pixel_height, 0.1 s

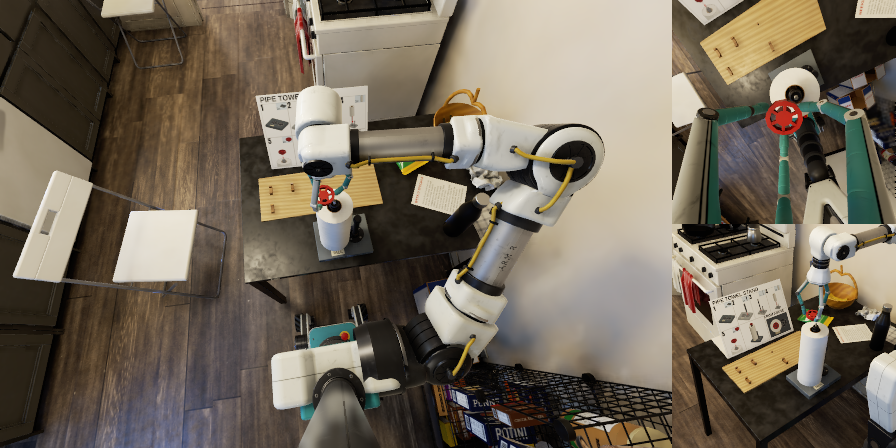R -33 673 352, -1 100 2, 67 2 -74, 52, tips 0 -32 199, 28 16 199, -28 17 199. Camera 1075, 0 93 37, 100 0 0

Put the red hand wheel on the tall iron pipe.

R331203383498490498485t500516496i480488494m521487494
